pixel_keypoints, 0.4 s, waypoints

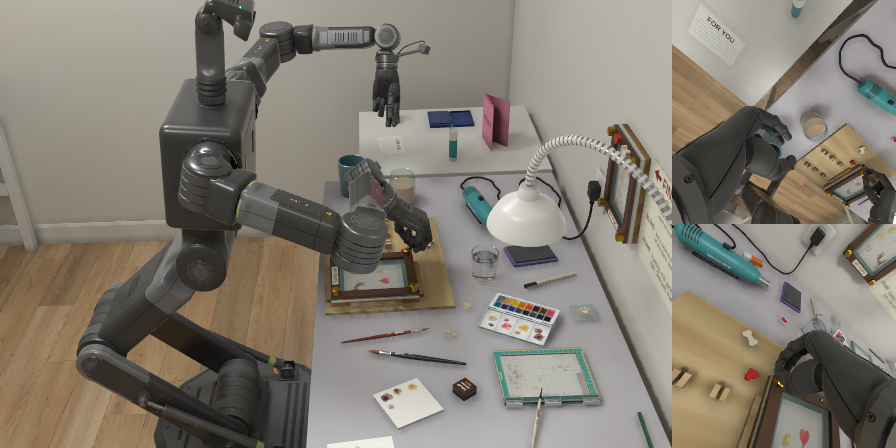R 180 53 1915, 6 85 53, 100 -1 -9, 0, tips 22 47 120, 23 60 125, 6 56 123, -10 41 60, -22 41 53. L 149 -287 2184, -9 86 -49, -11 -50 -86, 23, tips 15 -27 124, 24 -66 125, 6 -66 125, -10 -40 66, -21 -39 59. Base. Camera 1117, -5 -85 -53

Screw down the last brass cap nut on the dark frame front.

R573468500560533501586532499t491467504i501510501m500515503r500500504l500499505 L556290500553333498554349501t500500500m500500500r500500499l499500499 B499500500
